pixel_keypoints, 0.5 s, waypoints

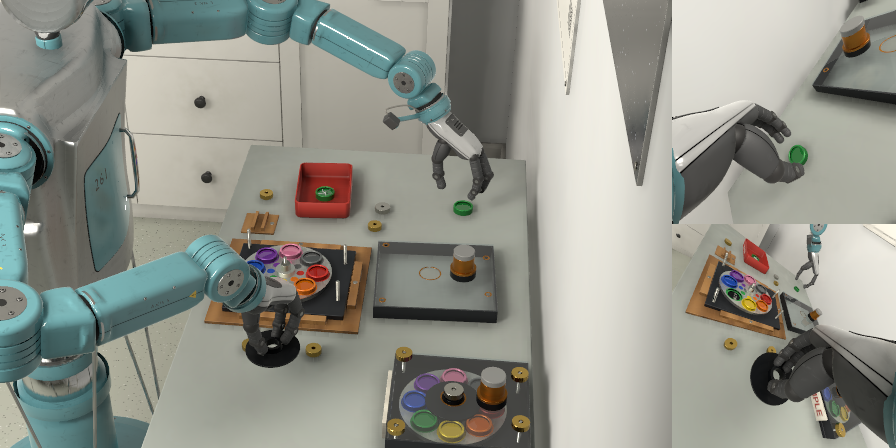R -93 167 1619, 1 82 57, 67 -42 61, 22, tips 15 29 124, 24 65 125, 6 66 125. L 220 -68 2023, 0 82 58, -90 -26 36, 45, tips 15 -17 125, 24 -77 126, 7 -77 125. Base. Camera 1150, -1 -82 -57

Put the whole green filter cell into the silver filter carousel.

R431572500429677503442664497t500505499i499497499m500499500 L632367502611444504645461500t500500500i500500500m500501500 B500500500
